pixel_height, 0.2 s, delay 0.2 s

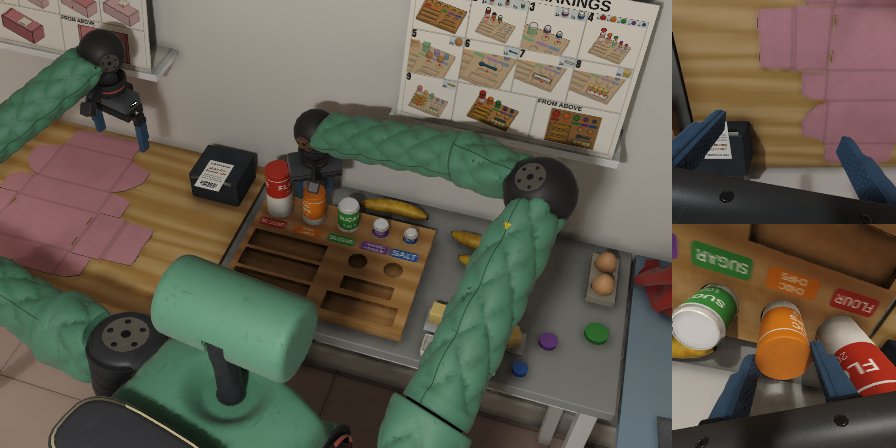R -42 1247 1269, -3 98 19, -98 1 -21, 51. L -446 1116 1299, 0 100 0, -85 0 52, 110. Camera 1359, 0 73 68, 100 -1 0

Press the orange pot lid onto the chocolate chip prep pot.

R313189113500500500490 L121134243
